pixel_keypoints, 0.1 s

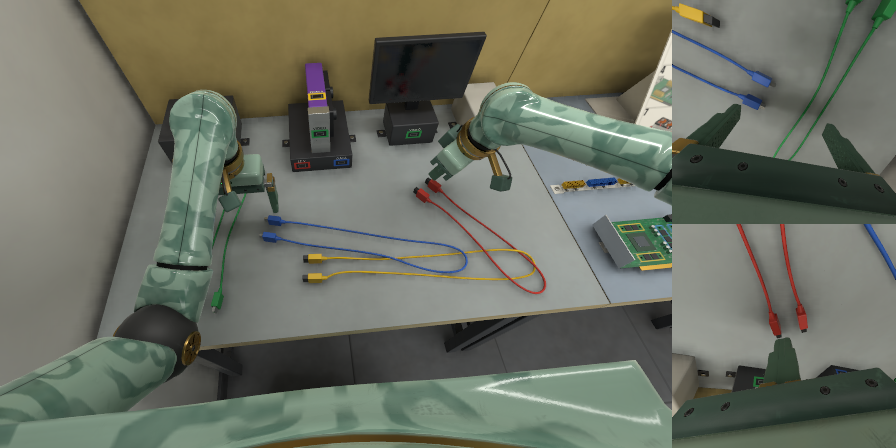R 211 -107 668, -22 27 94, -75 56 -34, 0. L -178 -31 613, 0 52 85, -100 8 -5, 110. Base. Head -5 59. Camera 574, 0 -52 -86

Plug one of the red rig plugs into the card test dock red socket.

R633387511602424509596431509 L389412500 B500500500
